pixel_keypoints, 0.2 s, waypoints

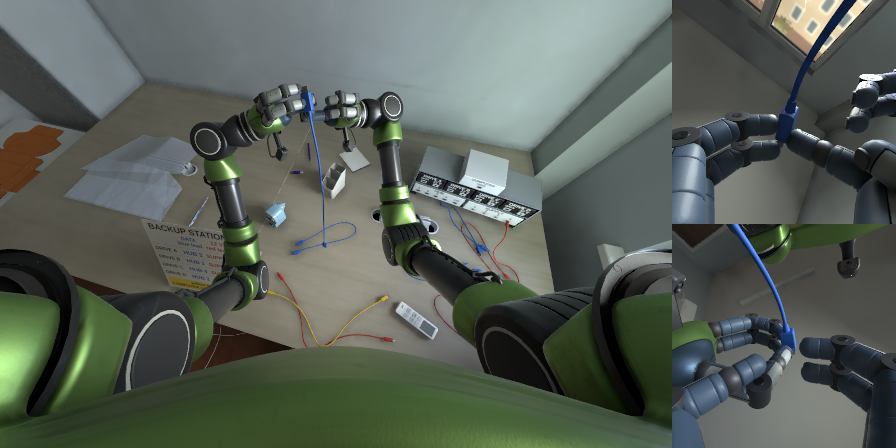R -33 -215 421, -42 34 -84, 90 3 -43, 26, tips 0 -23 130, 12 20 131, -12 21 131. L -49 -216 371, 73 -3 -68, 59 -46 66, 4, tips 0 10 128, 12 -12 130, -12 -10 130. Base. Head 0 62. Camera 1626, 0 -47 -88

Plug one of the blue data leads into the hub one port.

R504335480470331473488321475t500501499i500500500m500500500 L432342500473304495465306504t500496498i500505497m500505497 B500500500 E500500
